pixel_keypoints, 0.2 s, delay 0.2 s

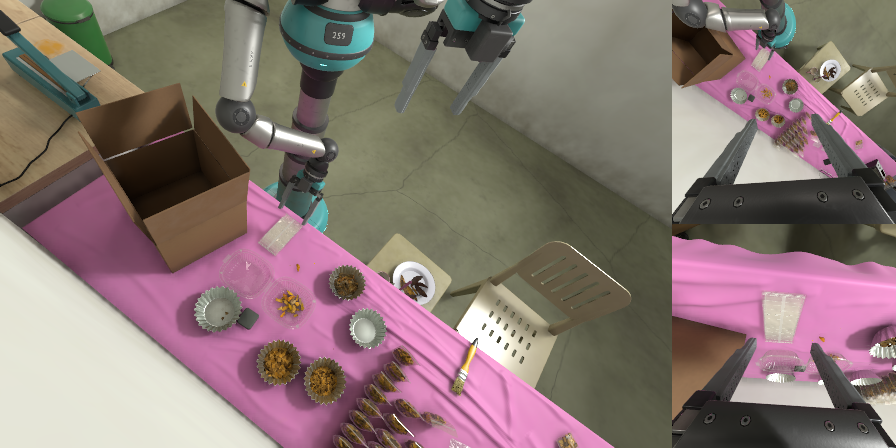R -133 -34 1053, -46 76 45, 81 57 -12, 80. L 136 -171 481, -22 47 86, 96 -6 28, 80. Camera 1013, 22 -47 -86

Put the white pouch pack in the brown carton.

R472445547443476541468503540 L642197500623322500562318499
